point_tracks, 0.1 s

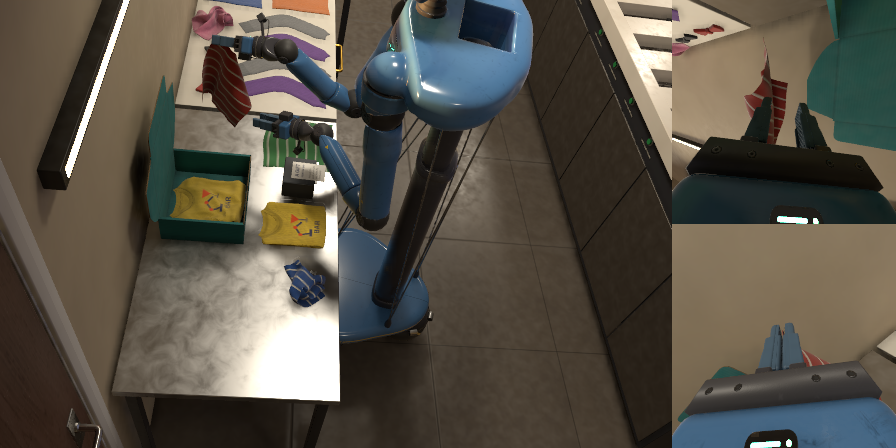R -372 -574 1933, -98 -19 9, 14 -27 95, 6. L -248 -340 2027, -91 -26 32, -41 49 -77, 35. Base. Camera 1653, 13 -60 -79
0: (252.8, 45.1, 1.923)
1: (214.2, 38.9, 1.921)
2: (216.9, 39.0, 1.945)
10: (291.8, 126.9, 1.989)
11: (254.8, 122.2, 2.006)
12: (263.3, 116.1, 2.048)
base: (0.000, 0.000, 0.000)

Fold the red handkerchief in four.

0: (252.8, 45.1, 1.923)
1: (214.3, 38.9, 1.922)
2: (216.7, 39.0, 1.944)
10: (293.4, 126.7, 2.007)
11: (256.7, 121.6, 2.023)
12: (265.0, 113.3, 2.060)
